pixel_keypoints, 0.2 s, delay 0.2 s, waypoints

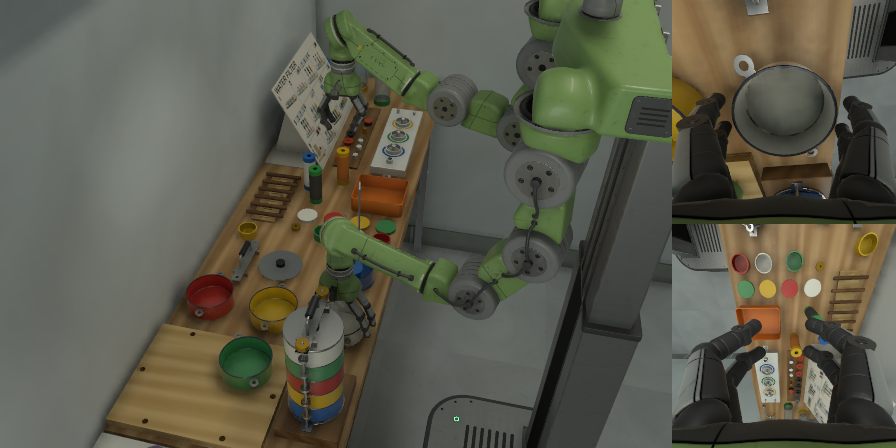R 18 -261 1761, 1 77 63, -97 -14 18, 48, tips 18 -32 146, 18 32 147, -18 32 146, -18 -31 146. L 9 221 1596, 1 77 64, 92 24 -30, 126, tips 19 74 146, 18 -74 146, -18 -74 146, -18 74 147. Base. Camera 1224, -1 -77 -63

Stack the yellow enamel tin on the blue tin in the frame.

R506285500519350500493346500t500500500i500500500m500500500r500500500 L500563484t500500501i500500501m500500500r500500500 B500500500
